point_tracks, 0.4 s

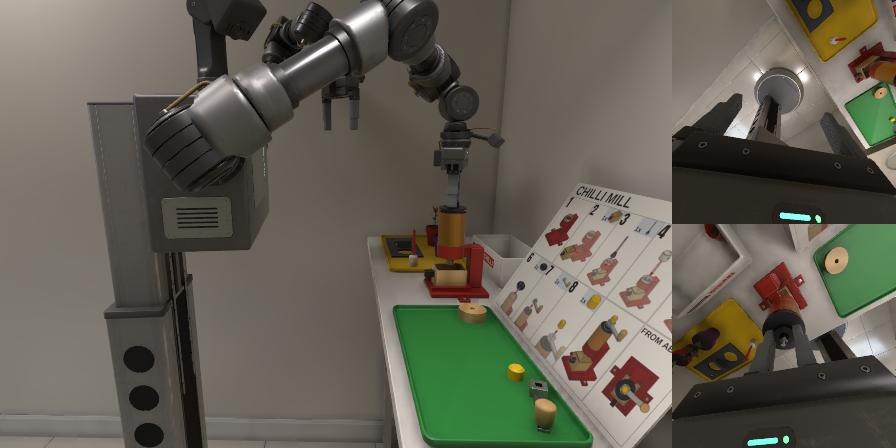R 264 -53 897, 1 97 22, -38 21 -90, 25. L 11 -266 1076, 1 98 22, 57 18 -80, 110. Camera 364, -1 -98 -22
0: (454.9, 145.4, 0.870)
1: (453.3, 198.1, 0.917)
2: (450.9, 201.3, 0.877)
10: (338.8, 77.8, 1.050)
11: (353.9, 124.2, 1.024)
12: (325.8, 125.2, 1.128)

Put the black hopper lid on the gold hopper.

0: (454.8, 149.4, 0.872)
1: (452.8, 202.2, 0.914)
2: (451.1, 204.6, 0.885)
10: (338.8, 77.8, 1.050)
11: (353.8, 124.2, 1.025)
12: (325.7, 125.2, 1.128)
